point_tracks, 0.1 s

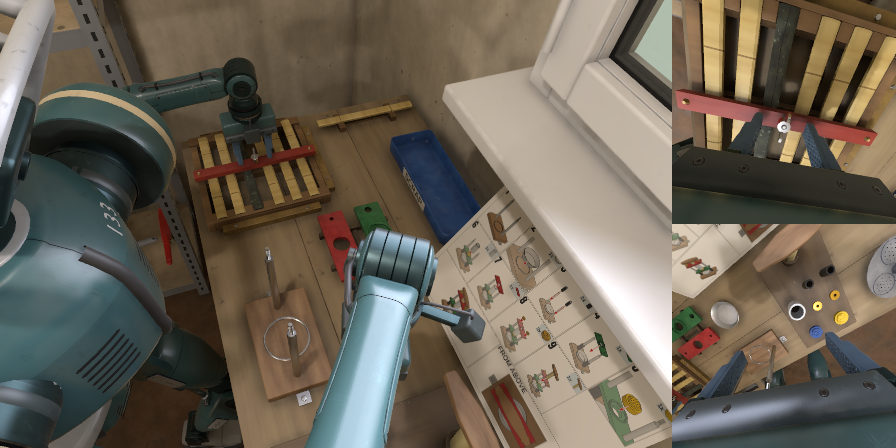R 50 164 594, -1 60 80, -2 80 -60, 110. L -186 -157 1094, -1 60 80, 94 -26 20, 57. Base. Camera 845, 1 -60 -80
0: (384.4, 311.1, 0.498)
1: (373.8, 307.4, 0.633)
2: (376.7, 409.0, 0.555)
10: (245.9, 113.2, 0.998)
11: (269.9, 150.3, 1.102)
12: (236.8, 158.1, 1.086)
base: (0.000, 0.000, 0.000)

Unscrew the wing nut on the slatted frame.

0: (384.3, 311.1, 0.498)
1: (373.7, 307.5, 0.633)
2: (376.6, 409.1, 0.555)
10: (245.9, 113.0, 0.998)
11: (271.6, 156.2, 1.090)
12: (235.6, 152.1, 1.098)
